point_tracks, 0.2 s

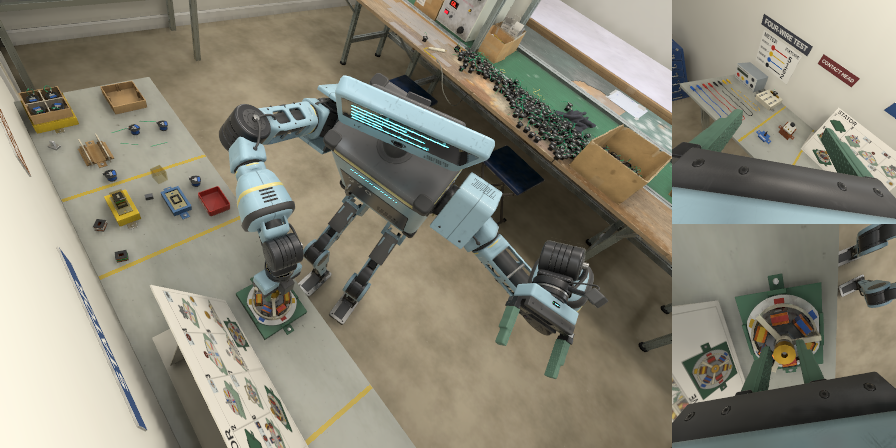R -163 179 941, -23 57 79, 72 -45 53, 34. L 355 243 662, -50 81 -31, -82 -55 -12, 110. Base. Camera 968, 23 -56 -79
0: (277.8, 269.8, 0.846)
1: (264.7, 296.7, 0.927)
2: (281.2, 285.5, 0.955)
10: (546.9, 297.3, 0.699)
11: (499.8, 336.0, 0.654)
12: (553.0, 371.6, 0.670)
base: (0.000, 0.000, 0.000)

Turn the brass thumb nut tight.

0: (277.8, 269.6, 0.845)
1: (266.7, 298.4, 0.924)
2: (279.3, 283.5, 0.956)
